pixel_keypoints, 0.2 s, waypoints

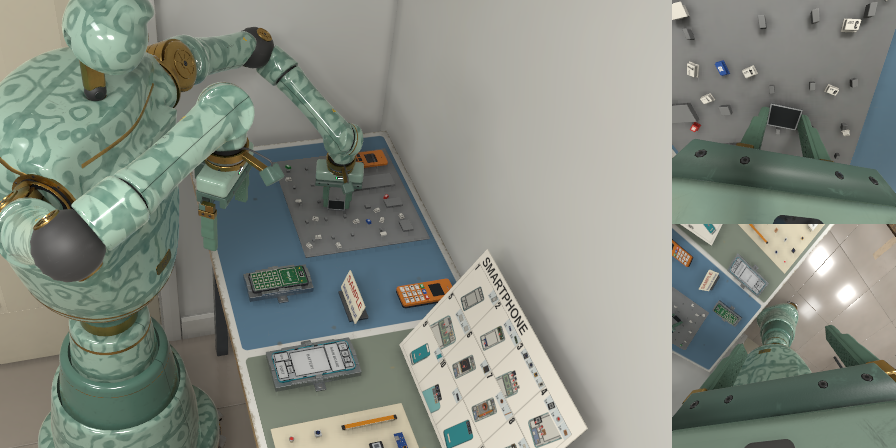R -173 -10 1375, -8 72 69, -31 64 -70, 110. L 1 -54 2144, -7 67 73, -100 -8 -2, 41. Base. Camera 1465, 7 -72 -69

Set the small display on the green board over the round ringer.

R389402500 L501411492487462493509465492 B500500500
